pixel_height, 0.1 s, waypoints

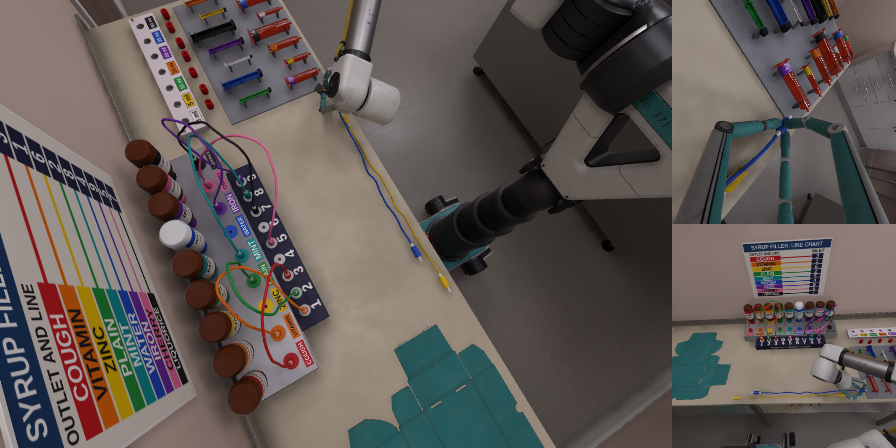R 23 744 589, -33 70 64, 61 -36 71, 9, tips 0 -11 198, 7 3 198, -11 9 199. Base. Camera 784, 6 96 26, 100 -7 0

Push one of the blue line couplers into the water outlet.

R326087051500500499491t500509497i494497498m511491495 B500500500
